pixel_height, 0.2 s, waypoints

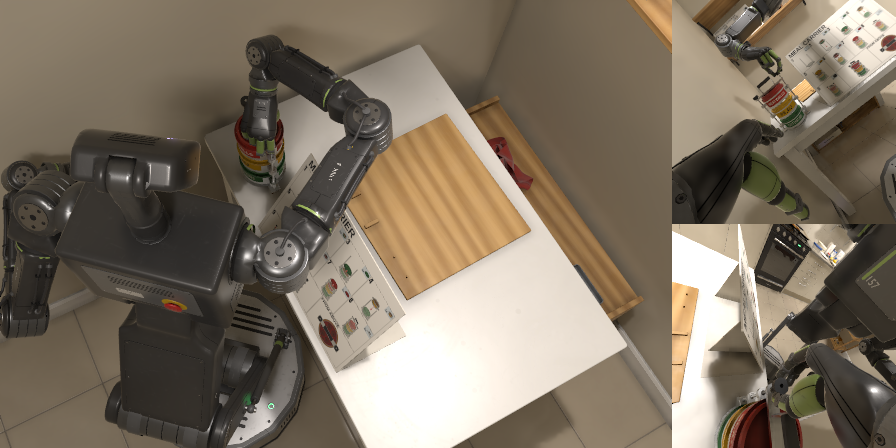R -98 1407 800, 1 100 3, -13 3 -99, 17, tips 15 32 125, 23 66 125, 4 63 122, -10 41 66, -22 39 59. L -461 1506 724, 35 93 13, -86 37 -35, 96, tips 15 12 123, 21 -106 124, 4 -106 125, -13 -107 122, -28 -104 102. Base. Camera 1650, 4 92 39, 100 -4 0

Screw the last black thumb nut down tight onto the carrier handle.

R269141240500500500485t501520494i499491497m500491496r500500500l500500500 L116187144500500500500 B500500500
